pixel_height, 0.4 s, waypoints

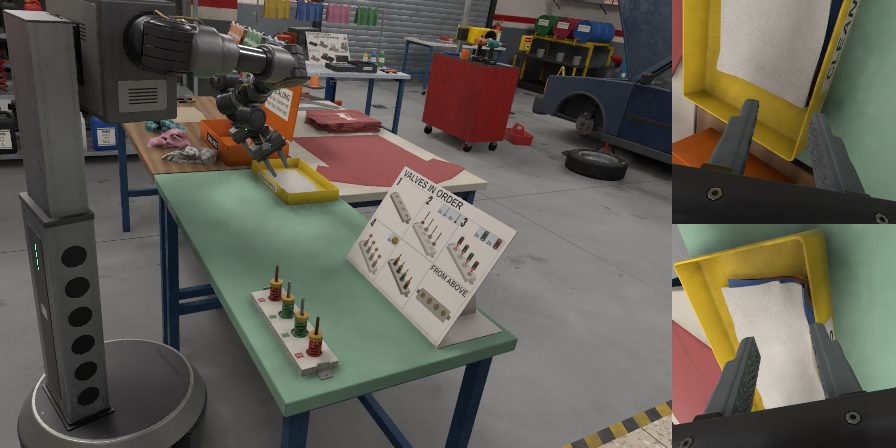R -125 588 1713, 47 85 25, -75 53 -40, 40. L -220 590 1890, 47 85 25, -75 53 -40, 40. Base. Camera 697, 4 41 91, 99 -11 0

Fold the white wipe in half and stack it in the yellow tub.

R272154156500500500515 L251137156500500500517 B500500500
